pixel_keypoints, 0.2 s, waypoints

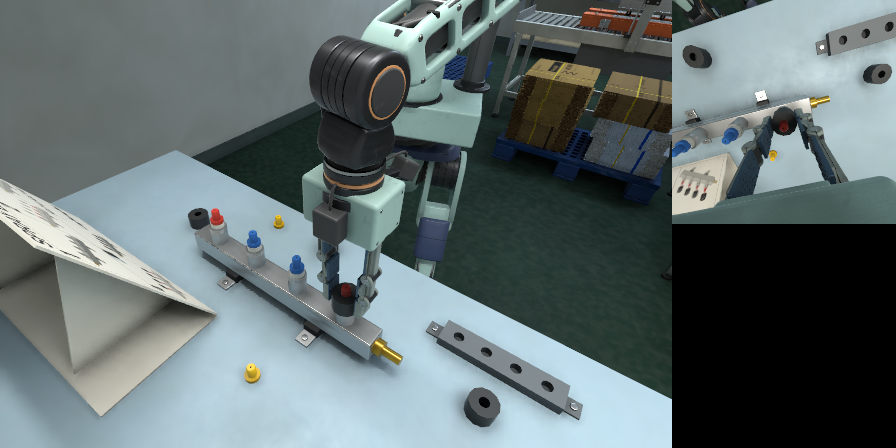R 14 93 502, -2 77 63, 81 39 -45, 39. Base. Camera 496, 3 -77 -63

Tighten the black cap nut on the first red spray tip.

R510496501484582504527618494 B500500500
